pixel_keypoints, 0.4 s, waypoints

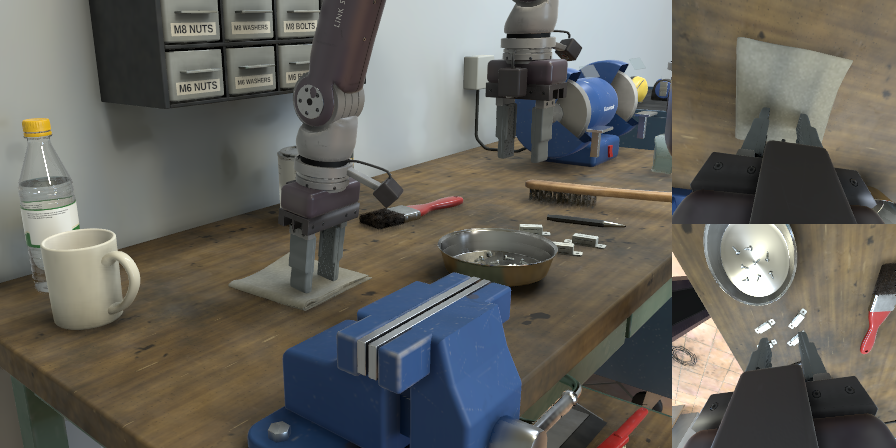R 258 -102 918, 3 96 29, -71 -18 68, 40. L -26 64 835, -8 93 37, 64 -24 73, 40. Camera 319, -2 -96 -29

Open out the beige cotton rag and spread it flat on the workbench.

R688257500 L542442455560577444526598446
